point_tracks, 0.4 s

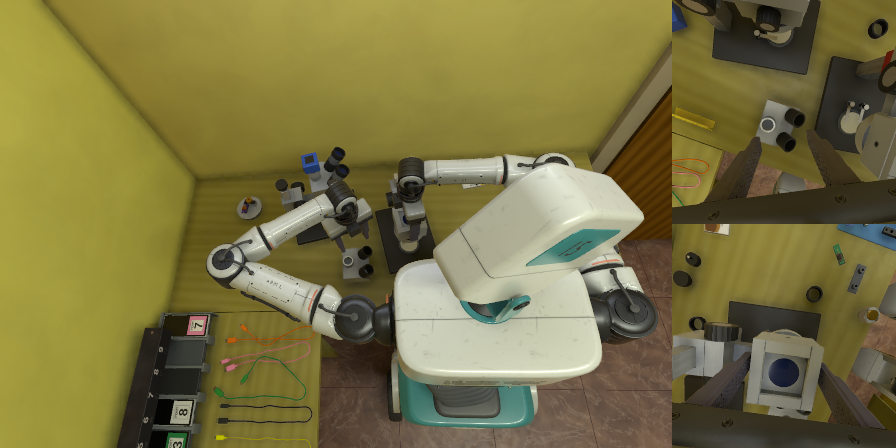R 217 -7 1156, 15 44 89, 16 87 -46, 95. L 52 50 1160, 16 44 88, 87 -49 9, 68. Base. Camera 1240, -16 -45 -88
0: (409.1, 200.6, 1.050)
1: (403.8, 203.9, 1.183)
2: (413.2, 237.9, 1.130)
10: (347.4, 222.1, 1.054)
11: (365.5, 232.7, 1.164)
12: (339.8, 247.5, 1.156)
base: (0.000, 0.000, 0.000)

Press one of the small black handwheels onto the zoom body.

0: (422.3, 188.6, 0.986)
1: (415.5, 193.5, 1.119)
2: (425.8, 229.1, 1.066)
10: (356.0, 192.5, 1.066)
11: (366.6, 207.1, 1.177)
12: (354.3, 213.5, 1.175)
base: (0.000, 0.000, -0.001)
